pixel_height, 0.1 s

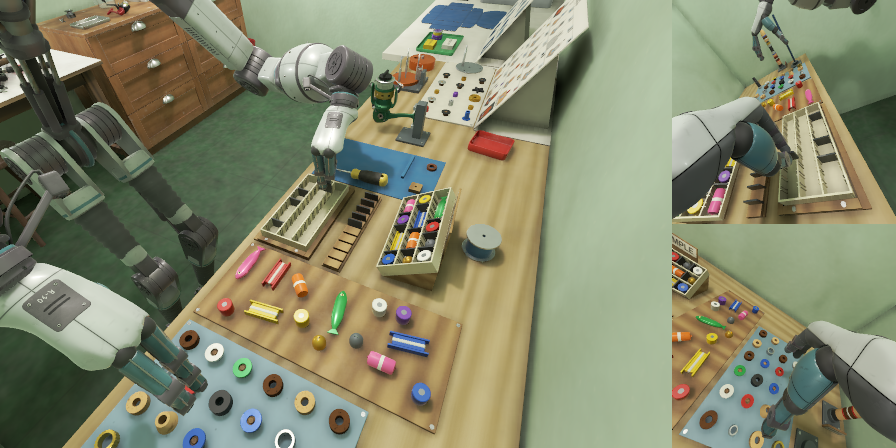R -246 411 162, 0 100 0, 89 0 -45, 119, tips 21 -14 152, 30 130 154, 6 130 155. L -40 511 627, -7 99 -14, 20 15 97, 0, tips 22 -49 153, 26 -66 155, 9 -55 79. Base. Camera 582, -2 73 69, 100 3 0

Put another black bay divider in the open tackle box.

R147360171500500500500t500500500i500500500m500500500 L320176062500500501500t502484494i502516494m500500500 B500500500
